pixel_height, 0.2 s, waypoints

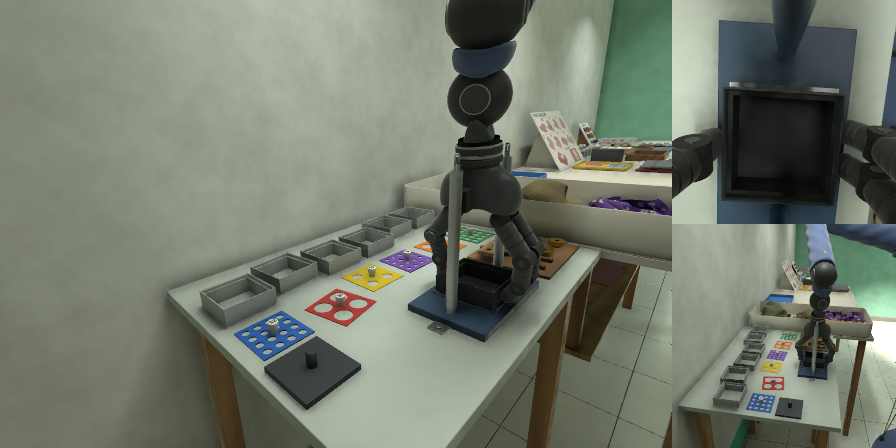R 207 244 483, 8 99 8, 68 0 -73, 89, tips 0 -59 177, 15 53 178, -15 53 178. Camera 286, -2 29 96, 100 6 0

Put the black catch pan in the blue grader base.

R478264059500500500507t500496500i500504500m500504500
